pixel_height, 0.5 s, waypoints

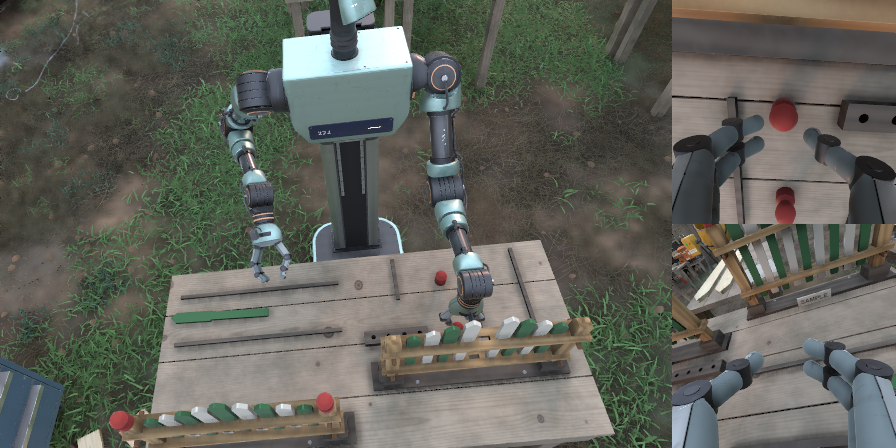R -265 1126 600, 14 48 -86, -97 25 -2, 38, tips 0 -28 145, 12 27 146, -12 26 146. L 260 1243 494, 0 100 0, -100 0 -8, 37, tips 0 28 145, 12 -27 146, -12 -27 146. Base. Camera 1323, -6 82 56, 100 8 0

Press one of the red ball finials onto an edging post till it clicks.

R272274197500500500500t500501500i500500500m500500500 L458323063500501500512t500506500i500494500m500494500 B500500500
